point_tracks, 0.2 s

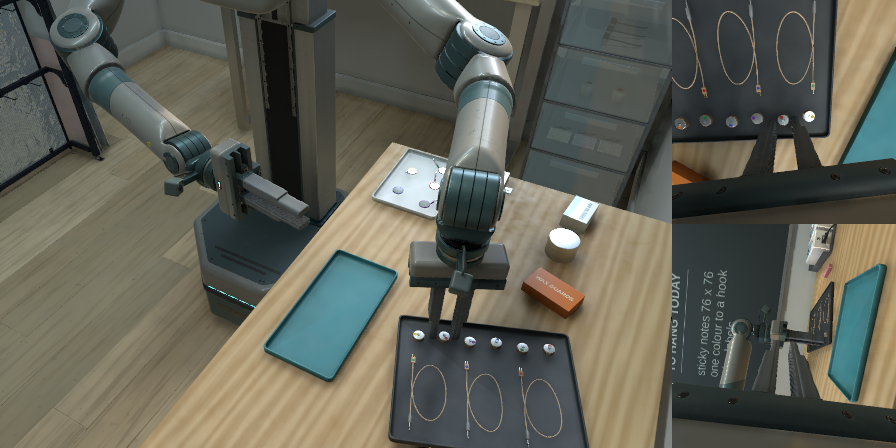R -57 -13 869, 78 42 -46, 0 74 67, 15. L 167 161 868, 0 74 67, -100 -3 4, 23. Camera 721, 0 -74 -67
0: (242.8, 184.3, 0.924)
1: (297.4, 205.7, 0.857)
2: (298.5, 222.8, 0.881)
10: (454.0, 274.7, 0.788)
11: (429.4, 327.2, 0.869)
12: (457.4, 328.2, 0.867)

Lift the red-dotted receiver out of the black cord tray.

0: (242.6, 184.1, 0.924)
1: (297.2, 205.4, 0.857)
2: (298.3, 222.5, 0.881)
10: (453.9, 274.5, 0.787)
11: (429.3, 327.1, 0.869)
12: (457.4, 328.1, 0.867)
